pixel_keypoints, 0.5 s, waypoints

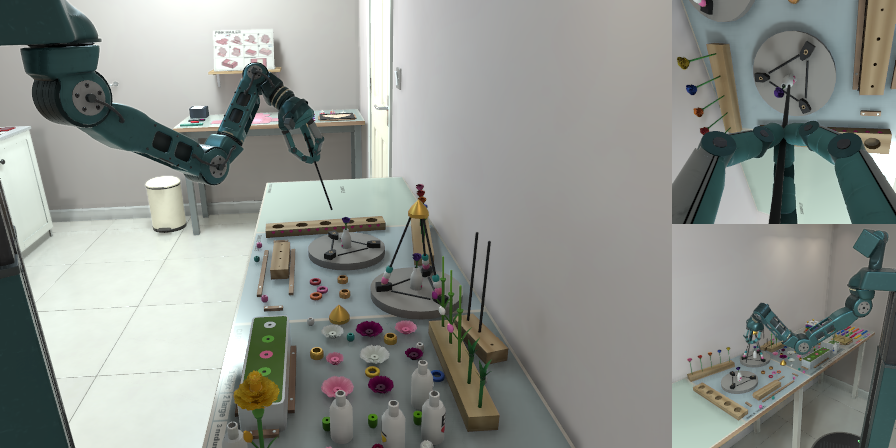R -61 -176 1350, 37 84 39, -77 5 63, 0, tips 0 -9 152, 7 4 152, -7 4 152. Base. Camera 620, -3 -93 -36

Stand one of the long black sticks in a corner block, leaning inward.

R458334497478398499474398495t500510494i488491492m513491491 B518500526
